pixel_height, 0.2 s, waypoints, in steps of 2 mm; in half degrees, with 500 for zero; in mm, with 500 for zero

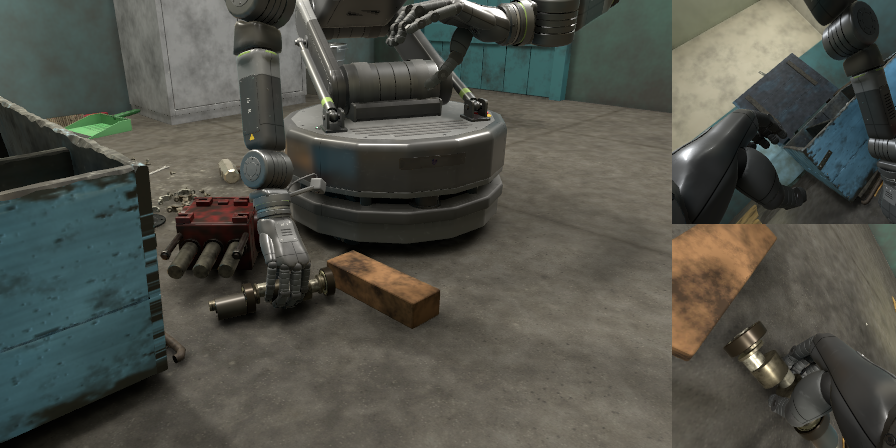R -100 489 868, -21 98 4, 53 15 -84, 24, tips 15 25 124, 22 64 125, 4 64 125, -12 64 121, -28 61 109. L 114 93 859, -72 66 -24, 66 75 6, 70, tips 15 -4 124, 21 -89 125, 4 -89 125, -12 -90 122, -28 -92 108. Camera 514, -1 38 93, 100 2 0

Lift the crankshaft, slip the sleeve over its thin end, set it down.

R285296011500500501485t502539484i499481494m501483492r501490496l500500500 L413059211500498500499t500500500i500500500m500500500r500500500l500500500
